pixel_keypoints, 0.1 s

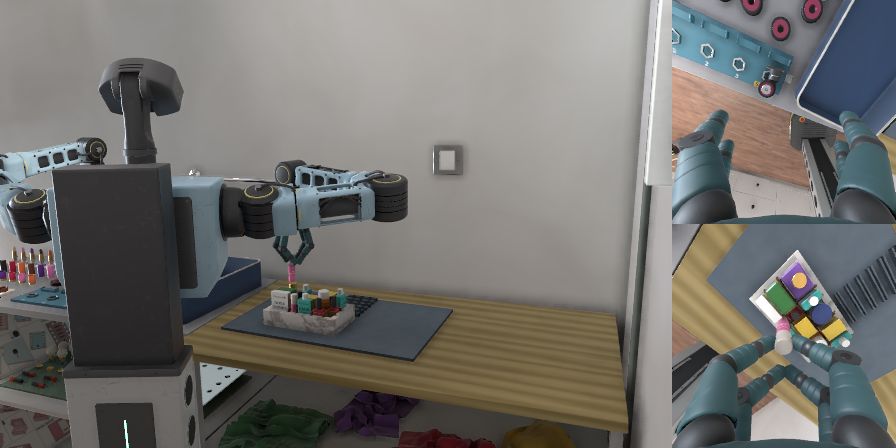R -108 89 1569, 1 98 21, 91 -10 40, 12, tips 19 -14 130, 19 14 130, -19 6 129, -19 -5 129. L -676 9 1728, 2 98 20, 100 -2 -1, 112, tips 19 66 131, 19 -66 131, -19 -66 131, -19 66 131. Base. Camera 599, -2 -98 -20

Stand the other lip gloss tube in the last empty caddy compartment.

R476483480474553481481552477t500511496i500484493m500489495r500511495 L259441500286502500240504500 B500500500
